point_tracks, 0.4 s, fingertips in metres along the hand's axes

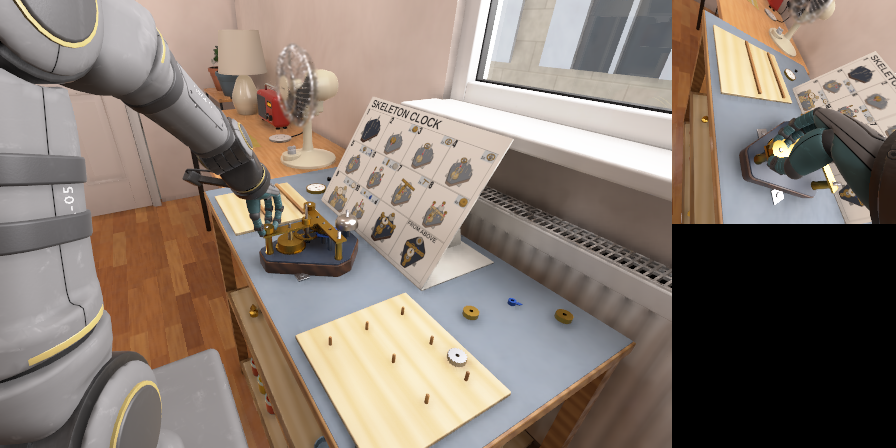R -132 7 667, -3 87 49, 38 -44 81, 18, tips 13 25 104, 20 55 106, 5 56 105. Base. Camera 428, 1 -87 -50
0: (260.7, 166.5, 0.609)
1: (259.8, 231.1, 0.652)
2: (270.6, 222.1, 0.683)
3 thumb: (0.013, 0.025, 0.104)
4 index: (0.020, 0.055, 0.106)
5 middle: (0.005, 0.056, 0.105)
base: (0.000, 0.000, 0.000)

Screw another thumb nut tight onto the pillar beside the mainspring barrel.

0: (259.9, 165.8, 0.607)
1: (259.7, 226.7, 0.663)
2: (272.1, 225.0, 0.670)
3 thumb: (0.014, 0.033, 0.101)
4 index: (0.019, 0.046, 0.104)
5 middle: (0.005, 0.048, 0.102)
